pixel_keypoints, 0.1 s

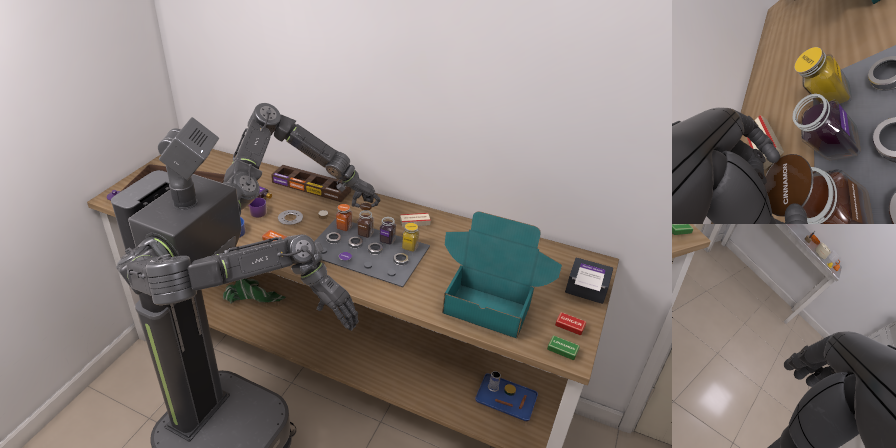R 3 222 1456, 2 81 59, 87 28 -41, 81, tips 13 -10 103, 18 89 104, 3 90 105, -11 90 102, -24 88 86. L 107 -60 2149, 2 81 59, -100 3 -1, 25, tips 13 -14 90, 13 -66 92, 5 -38 54, -9 -35 48, -18 -35 44. Base. Camera 1348, -2 -81 -59

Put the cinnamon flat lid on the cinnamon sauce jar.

R499578500483622500518643500 L529434502524476502533476502t500497499i501505499m500501501r500500500l500500500 B500500500
